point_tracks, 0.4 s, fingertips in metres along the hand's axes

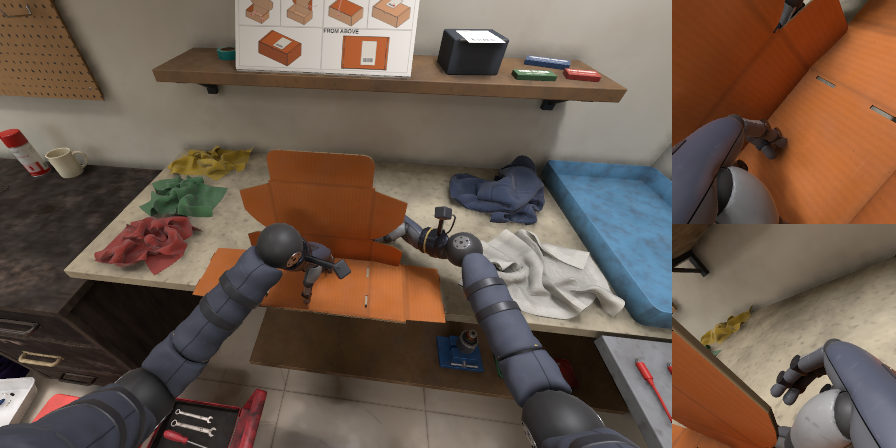R 75 20 713, -94 25 22, -1 -69 72, 23, tips 16 27 124, 23 65 126, 6 65 125, -10 40 66, -21 39 60. L -43 134 659, -5 78 62, -40 55 -73, 80, tips 15 -1 125, 24 -99 125, 6 -93 124, -10 -41 66, -21 -39 60. Base. Head 8 44. Camera 1394, 0 -72 -69
0: (414.6, 218.7, 0.686)
1: (366.2, 237.5, 0.697)
2: (364.7, 224.8, 0.729)
3 thumb: (0.016, 0.027, 0.124)
4 index: (0.023, 0.065, 0.126)
5 middle: (0.006, 0.065, 0.125)
6 ring: (-0.010, 0.040, 0.066)
7 little: (-0.021, 0.039, 0.060)
10: (316.3, 242.8, 0.585)
11: (305.3, 298.6, 0.622)
12: (325.2, 267.4, 0.696)
13 thumb: (0.015, -0.001, 0.125)
14 index: (0.024, -0.099, 0.125)
15 middle: (0.006, -0.093, 0.124)
16 ring: (-0.010, -0.041, 0.066)
17 little: (-0.021, -0.039, 0.060)
base: (0.000, 0.000, 0.000)
head: (0.141, 0.767)

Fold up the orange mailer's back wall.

0: (414.0, 214.8, 0.737)
1: (369.1, 232.2, 0.750)
2: (367.6, 223.0, 0.775)
3 thumb: (0.015, 0.031, 0.124)
4 index: (0.023, 0.058, 0.125)
5 middle: (0.006, 0.060, 0.125)
10: (316.7, 244.8, 0.595)
11: (305.2, 300.5, 0.628)
12: (324.8, 270.7, 0.703)
14 index: (0.023, -0.091, 0.126)
15 middle: (0.007, -0.098, 0.126)
16 ring: (-0.010, -0.041, 0.065)
17 little: (-0.021, -0.039, 0.059)
